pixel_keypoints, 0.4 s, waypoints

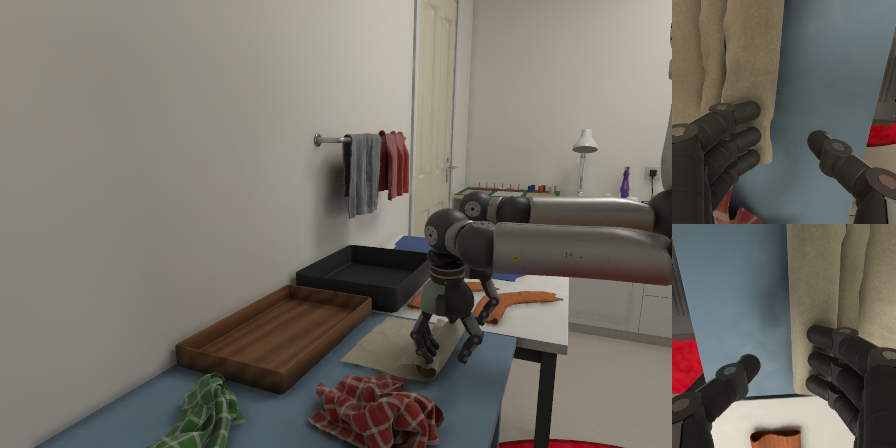R 286 200 1019, -6 100 7, -90 -9 43, 38, tips 0 -29 145, 23 27 146, 0 27 147, -23 25 145. L 203 234 857, 7 95 30, 90 8 -44, 37, tips 0 29 145, 23 -27 146, 0 -26 147, -23 -27 147. Camera 448, 0 -98 -19

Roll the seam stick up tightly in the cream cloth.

R640559496651644494621637497t500500500i500500500m500501500r500505503 L616605495634699493599689496t500500500i500500500m500499501r500500499
